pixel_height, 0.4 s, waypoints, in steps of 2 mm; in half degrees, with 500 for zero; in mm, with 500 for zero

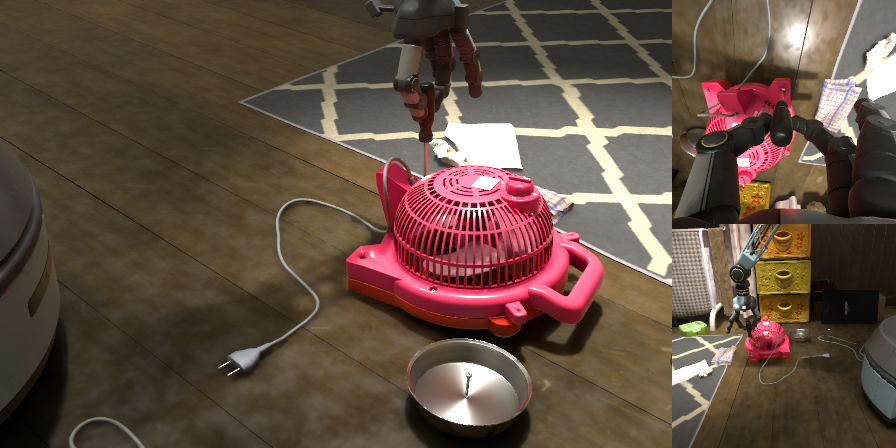R 146 482 1122, 8 99 -7, 60 1 80, 19, tips 0 -26 175, 30 100 175, 0 17 177, -30 94 176. Camera 707, 1 53 85, 100 -1 0

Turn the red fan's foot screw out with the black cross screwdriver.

R429102113505596497485t500515495i500500500m500478490
